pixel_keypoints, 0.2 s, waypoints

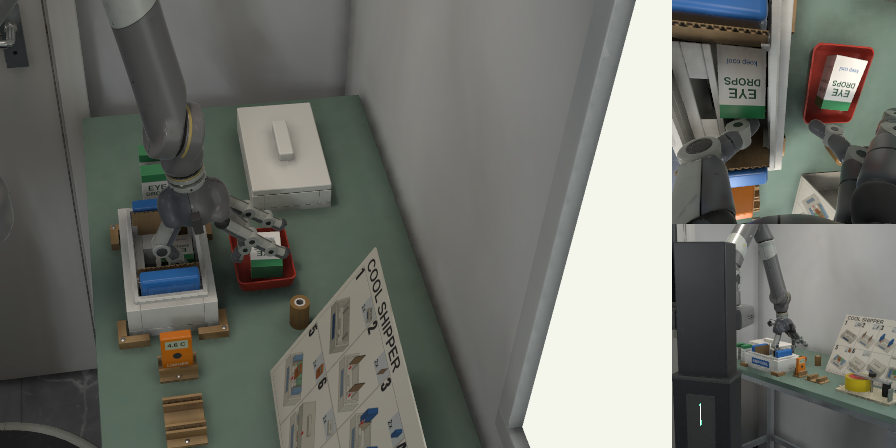R -208 56 1842, 11 70 71, 97 -22 7, 68, tips 0 -46 176, 30 125 157, 0 45 178, -30 119 162. Base. Camera 1394, 4 -72 -69

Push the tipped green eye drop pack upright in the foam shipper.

R358464499346550499400532499t500500500i500499500m500500500r500506494 B500500500
